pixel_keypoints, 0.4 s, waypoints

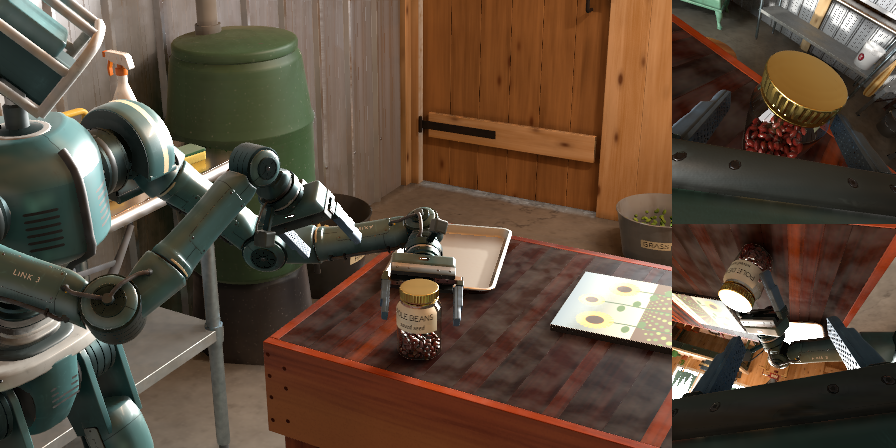R -11 31 1717, 54 57 62, -83 25 50, 90. L 143 152 1772, -9 69 -71, -100 -9 3, 110. Camera 903, -3 -92 -39

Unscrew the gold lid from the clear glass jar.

R450463499520513500465539499 L583584506543648503619652497
